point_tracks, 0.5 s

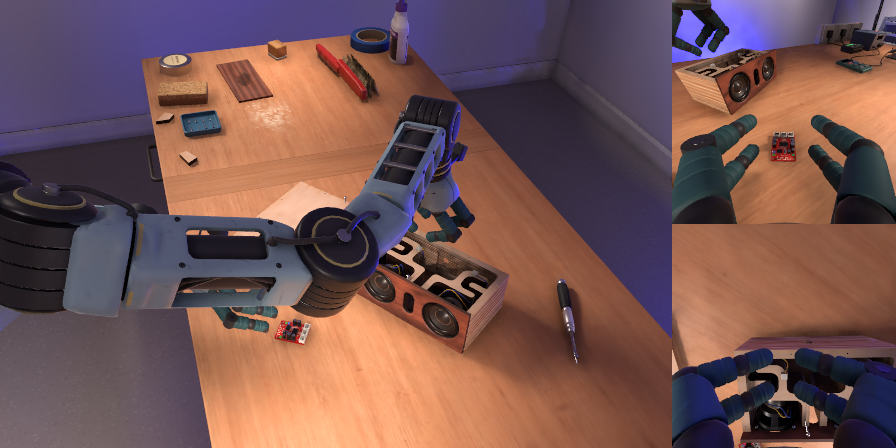R 148 13 1071, 8 69 72, 77 42 -48, 18, tips 19 -17 109, 19 17 109, -19 17 109, -19 -17 109. L -93 111 983, 89 45 8, -24 61 -75, 56, tips 19 36 131, 19 -36 131, -19 -36 131, -19 36 131. Camera 779, 2 -77 -64
0: (428.9, 175.6, 0.984)
1: (417.6, 225.9, 1.080)
2: (437.3, 235.9, 1.062)
3: (0.019, -0.017, 0.109)
4: (0.019, 0.017, 0.109)
5: (-0.019, 0.017, 0.109)
6: (-0.019, -0.017, 0.109)
10: (197.1, 262.9, 0.974)
11: (263.0, 317.5, 0.955)
12: (279.1, 281.5, 1.012)
13: (0.019, 0.036, 0.131)
14: (0.019, -0.036, 0.131)
15: (-0.019, -0.036, 0.131)
16: (-0.019, 0.036, 0.131)

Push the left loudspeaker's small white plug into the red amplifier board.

0: (428.4, 184.6, 0.994)
1: (419.9, 235.0, 1.087)
2: (434.2, 242.6, 1.073)
3: (0.019, -0.012, 0.109)
4: (0.019, 0.012, 0.109)
5: (-0.019, 0.012, 0.109)
6: (-0.019, -0.012, 0.109)
10: (218.4, 280.4, 0.989)
11: (283.7, 333.5, 0.971)
12: (298.1, 300.1, 1.022)
13: (0.019, 0.033, 0.131)
14: (0.019, -0.033, 0.131)
15: (-0.019, -0.033, 0.131)
16: (-0.019, 0.033, 0.131)
